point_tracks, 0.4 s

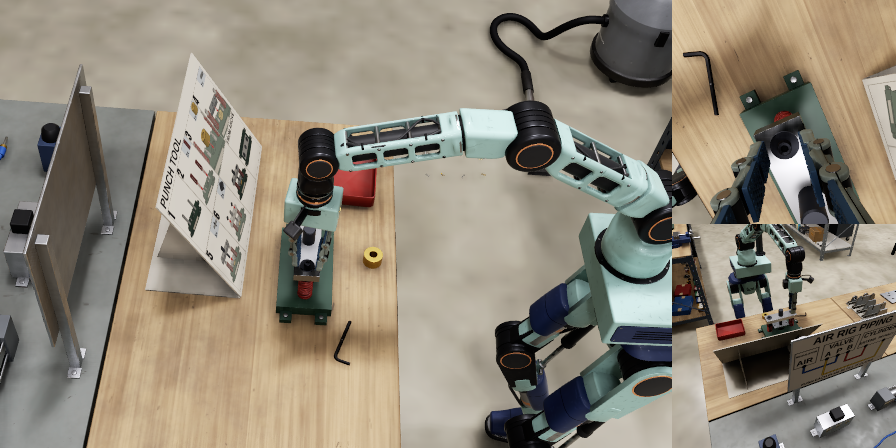R -52 63 1706, -8 64 77, -98 -19 5, 32. Base. Camera 2410, 8 -63 -77
0: (311.3, 215.5, 1.613)
1: (320.9, 258.7, 1.704)
2: (294.0, 253.5, 1.707)
base: (0.000, 0.000, 0.000)

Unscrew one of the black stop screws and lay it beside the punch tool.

0: (310.9, 216.4, 1.615)
1: (314.2, 264.8, 1.696)
2: (300.4, 249.1, 1.718)
